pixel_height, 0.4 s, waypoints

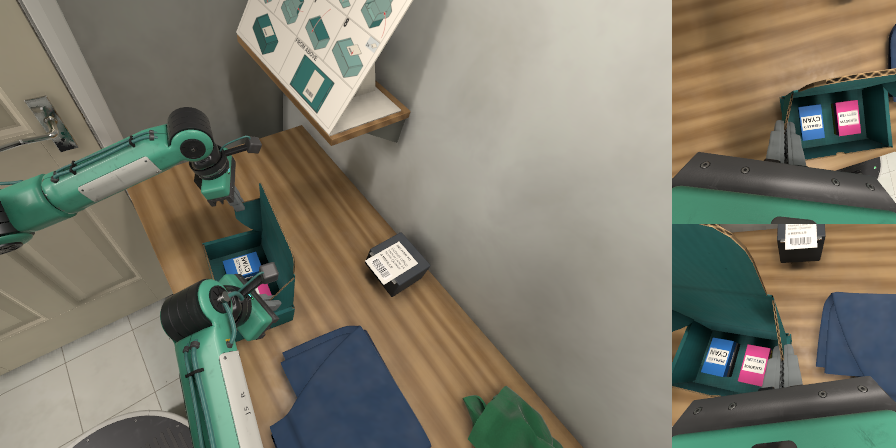R -43 642 260, 43 81 41, 69 -1 -72, 2. L -141 620 480, 29 96 5, 13 1 -99, 2. Base. Camera 803, 10 81 58, 99 -13 0

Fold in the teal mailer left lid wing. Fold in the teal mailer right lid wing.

R262297152507541490498 L235214173504459488498 B500500500
